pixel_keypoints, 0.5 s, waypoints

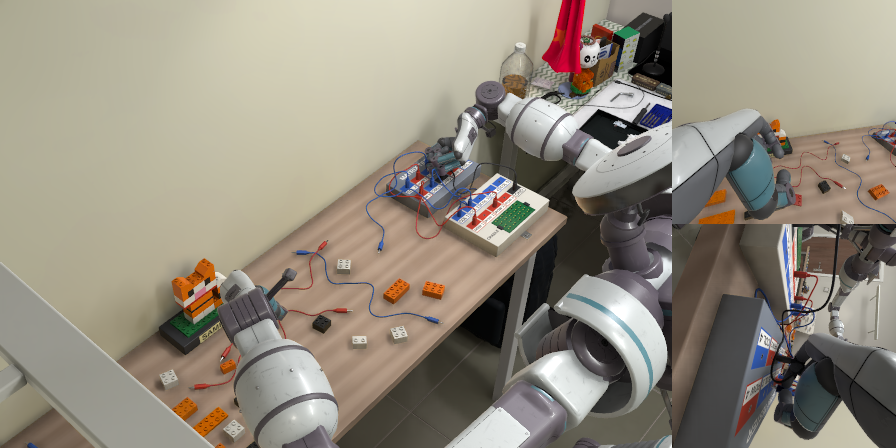R 241 -161 2363, -88 39 26, 5 64 -77, 0, tips 25 44 133, 27 68 136, 8 56 79. L -133 155 1719, 40 30 87, 74 45 -50, 10, tips 24 -37 134, 26 -80 135, 8 -54 93. Camera 1560, -1 -73 -68

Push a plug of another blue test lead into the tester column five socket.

R630383500589407500590414500t500507497i502492496m500499501 L402594500438622499426609501t500501500i500500500m500500500
